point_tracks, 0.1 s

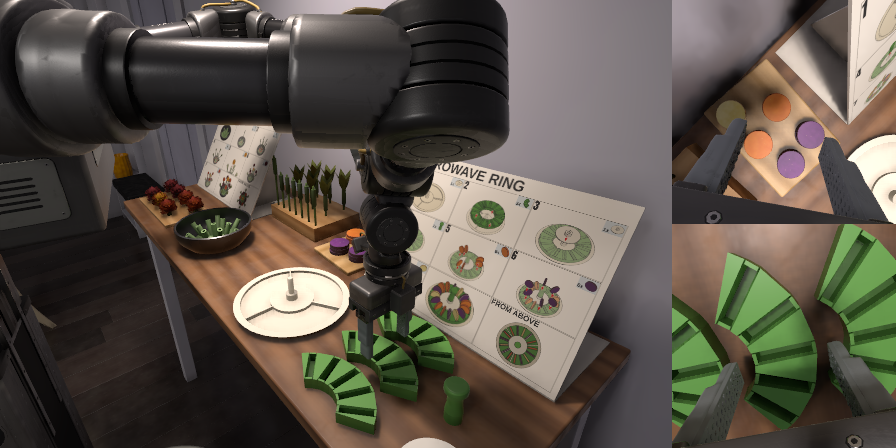R 79 184 650, 4 90 42, 79 -29 54, 69. L 74 -132 918, 36 89 29, -35 42 -84, 59. Base. Camera 497, -4 -90 -43
0: (385.7, 273.8, 0.599)
1: (363.5, 349.9, 0.626)
2: (403.7, 325.5, 0.675)
10: (349.0, 113.8, 0.883)
11: (362.3, 170.1, 0.884)
12: (372.1, 159.9, 0.951)
base: (0.000, 0.000, 0.000)

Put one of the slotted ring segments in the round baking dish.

0: (385.7, 277.9, 0.603)
1: (363.7, 353.4, 0.629)
2: (403.6, 328.9, 0.678)
10: (349.1, 113.9, 0.883)
11: (362.4, 170.2, 0.885)
12: (372.1, 159.9, 0.952)
